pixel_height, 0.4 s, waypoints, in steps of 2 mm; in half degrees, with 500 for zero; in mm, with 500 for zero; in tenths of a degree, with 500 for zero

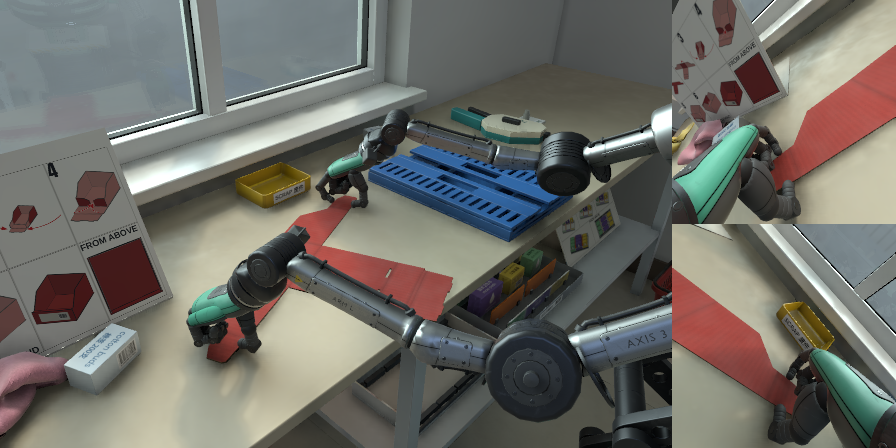R 16 612 1105, 0 100 0, -93 0 37, 23, tips 16 20 107, 17 73 107, 6 44 66, -10 41 59, -21 40 54. L -165 609 658, 0 100 -1, 93 0 -38, 24, tips 17 -20 107, 17 -73 107, 6 -44 70, -10 -40 62, -21 -39 56. Base. Camera 1410, 0 51 86, 100 0 0

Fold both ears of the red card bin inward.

R342195412505499498485t501506499i501495499m500501498r500501498l500501498 L225330414496500501485t500495499i500505499m500500496r500499496l501499498 B500500500
